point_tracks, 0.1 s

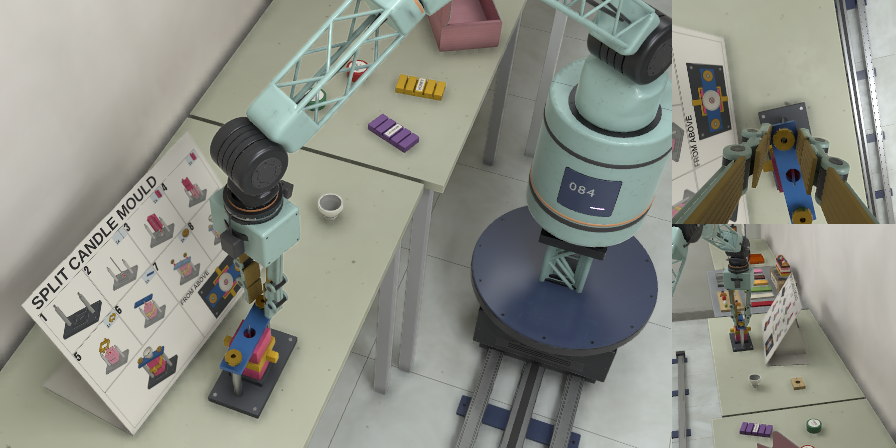R -124 123 1570, 0 65 76, 74 51 -44, 35. Base. Camera 1419, 0 -65 -76
0: (257.6, 251.2, 1.479)
1: (250.6, 286.6, 1.582)
2: (273.5, 304.4, 1.558)
base: (0.000, 0.000, 0.000)

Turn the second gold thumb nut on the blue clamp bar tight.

0: (257.7, 251.1, 1.479)
1: (248.4, 288.9, 1.579)
2: (275.8, 301.9, 1.561)
